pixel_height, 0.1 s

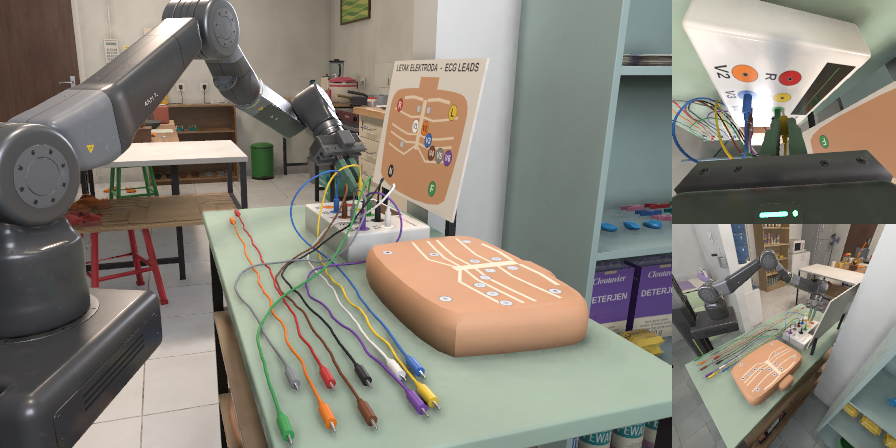R 44 234 1169, 42 71 -57, 80 0 60, 11. Camera 342, 0 26 96, 100 0 0

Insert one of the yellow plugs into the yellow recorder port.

R356187102500500500489
